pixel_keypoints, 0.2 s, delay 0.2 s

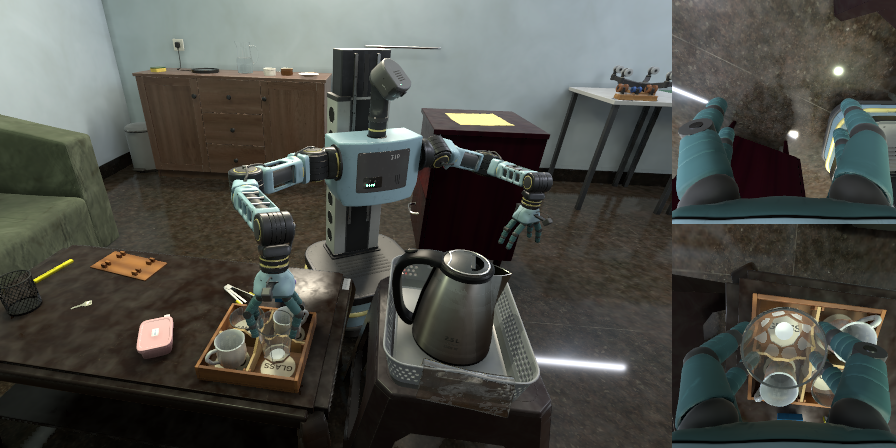R -130 222 783, -2 97 24, -100 -2 0, 62, tips 19 -39 131, 19 39 131, -19 38 131, -19 -37 131. L 657 57 1302, -2 88 48, -93 15 -32, 112, tips 19 66 131, 19 -66 131, -19 -66 131, -19 66 131. Base. Camera 1117, 2 -88 -47

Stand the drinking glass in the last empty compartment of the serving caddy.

R440597526456673524425672523t500511499i500482498m500484498r500517498 L690477500 B500500500
